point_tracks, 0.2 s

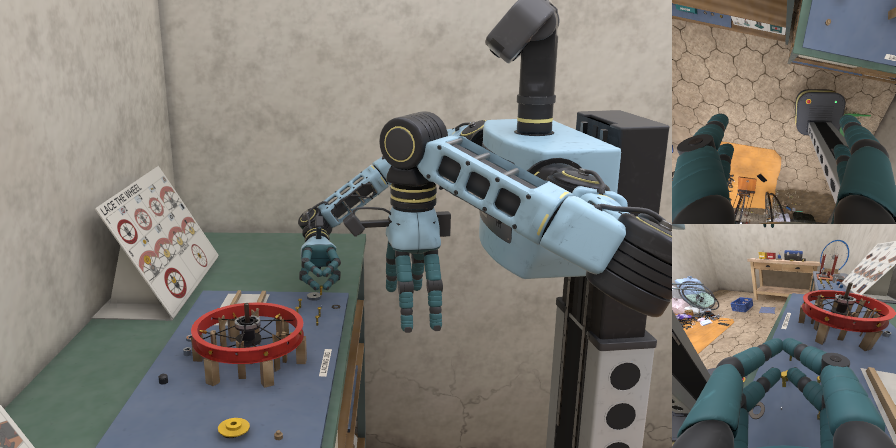R -33 123 1596, 9 55 -83, -99 0 -10, 0, tips 19 -8 131, 19 6 131, -19 11 131, -19 -11 131. L 104 104 965, 2 95 30, -8 -29 95, 112, tips 19 66 131, 19 -66 131, -19 -66 131, -19 66 131. Base. Camera 683, -2 -95 -30
0: (316.9, 246.9, 1.696)
1: (324.8, 277.5, 1.597)
2: (315.9, 277.5, 1.595)
3: (0.019, -0.008, 0.131)
4: (0.019, 0.006, 0.131)
5: (-0.019, 0.011, 0.131)
6: (-0.019, -0.011, 0.131)
10: (412.1, 215.0, 0.929)
11: (402.9, 281.6, 1.027)
12: (420.6, 320.2, 0.902)
13: (0.019, 0.066, 0.131)
14: (0.019, -0.066, 0.131)
15: (-0.019, -0.066, 0.131)
16: (-0.019, 0.066, 0.131)
base: (0.000, 0.000, 0.000)

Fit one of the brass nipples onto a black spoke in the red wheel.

0: (298.9, 243.6, 1.634)
1: (323.4, 281.3, 1.566)
2: (315.7, 281.9, 1.555)
3: (0.019, -0.007, 0.130)
4: (0.019, 0.003, 0.130)
5: (-0.019, 0.008, 0.130)
6: (-0.019, -0.008, 0.130)
10: (411.1, 215.6, 0.929)
11: (402.0, 282.0, 1.027)
12: (419.6, 320.9, 0.902)
base: (0.000, 0.000, -0.001)
